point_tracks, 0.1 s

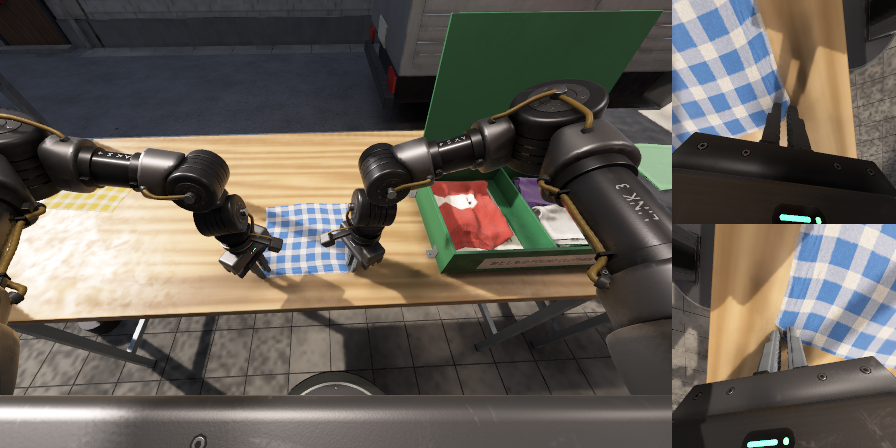R 42 103 633, -13 65 75, -53 -69 49, 10. L -181 117 621, 15 64 76, -46 72 -52, 10. Base. Head 0 52. Camera 1376, 0 -62 -79
0: (361.8, 234.6, 0.543)
1: (355.0, 268.2, 0.625)
2: (348.3, 259.0, 0.640)
10: (241.6, 242.1, 0.531)
11: (258.5, 275.2, 0.614)
12: (265.9, 265.3, 0.629)
base: (0.000, 0.000, 0.000)
head: (0.000, 0.908)

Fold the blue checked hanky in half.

0: (360.6, 233.6, 0.547)
1: (353.9, 266.6, 0.630)
2: (347.9, 258.6, 0.644)
10: (243.4, 241.0, 0.536)
11: (259.8, 273.5, 0.619)
12: (266.4, 264.9, 0.633)
